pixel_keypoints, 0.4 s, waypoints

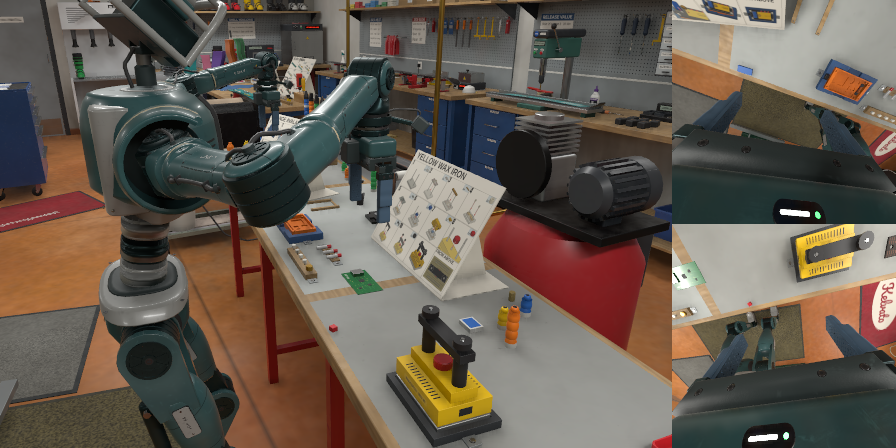R 56 -34 901, 1 93 36, 34 34 -88, 110. L -225 -326 1772, -1 93 36, 46 32 -83, 110. Base. Camera 622, -1 -93 -36

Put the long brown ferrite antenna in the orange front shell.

R532365500 L431299500 B492518486
